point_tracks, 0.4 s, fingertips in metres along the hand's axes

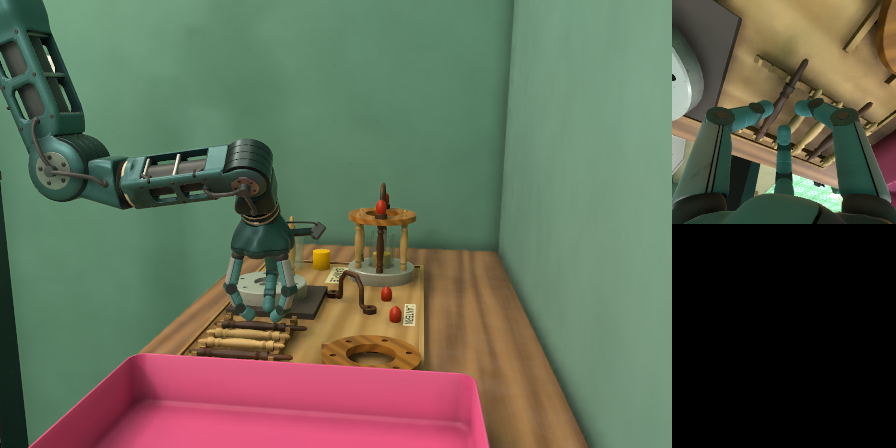R -113 134 961, 0 98 21, -14 21 -97, 30, tips 0 -24 152, 20 12 153, -20 12 152. Base. Camera 387, 1 -98 -21
0: (261.9, 234.1, 0.936)
1: (267.5, 303.0, 0.985)
2: (259.4, 313.9, 0.937)
3 thumb: (0.000, -0.024, 0.152)
4 index: (0.020, 0.012, 0.153)
5 middle: (-0.020, 0.012, 0.152)
base: (0.000, 0.000, 0.000)

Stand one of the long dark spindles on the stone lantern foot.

0: (262.7, 237.7, 0.937)
1: (267.8, 306.3, 0.986)
2: (259.7, 317.4, 0.937)
3 thumb: (0.000, -0.023, 0.153)
4 index: (0.020, 0.011, 0.152)
5 middle: (-0.020, 0.012, 0.153)
